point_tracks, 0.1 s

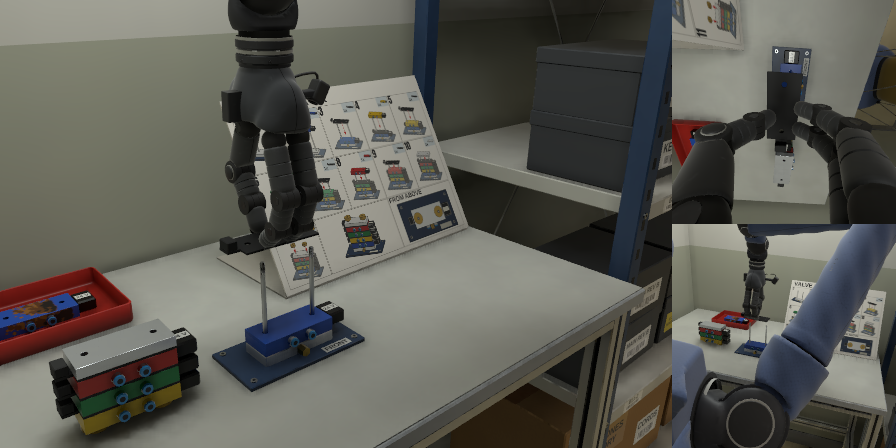R -77 -2 717, -2 93 36, 63 29 -72, 22, tips 0 -22 176, 15 22 178, -15 22 177. Base. Camera 427, 0 -93 -36
0: (265.1, 117.2, 0.674)
1: (257.3, 216.3, 0.732)
2: (277.9, 227.0, 0.702)
3: (0.000, -0.022, 0.176)
4: (0.015, 0.022, 0.178)
5: (-0.015, 0.022, 0.177)
base: (0.000, 0.000, 0.000)

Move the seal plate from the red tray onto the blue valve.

0: (277.9, 121.4, 0.674)
1: (274.1, 222.4, 0.726)
2: (287.6, 229.1, 0.707)
3: (0.000, -0.013, 0.173)
4: (0.015, 0.014, 0.176)
5: (-0.015, 0.016, 0.175)
